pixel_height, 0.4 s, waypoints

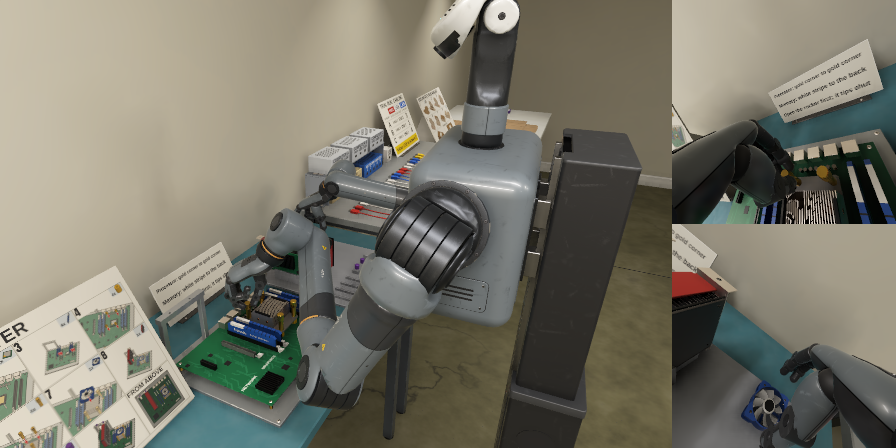R -84 648 1332, 0 100 -1, -89 0 45, 76, tips 17 0 123, 28 93 125, 6 93 124, -13 41 67. L -204 622 900, -1 100 0, 100 1 2, 6, tips 17 -34 123, 24 -56 125, 6 -57 124, -13 -40 65. Base. Camera 702, 0 43 90, 100 0 0

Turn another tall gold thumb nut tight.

R309228054500500500501t500500501i500500500m500500500 L247301080499594498494t501485495i499508497m500507497r500500496 B500500500
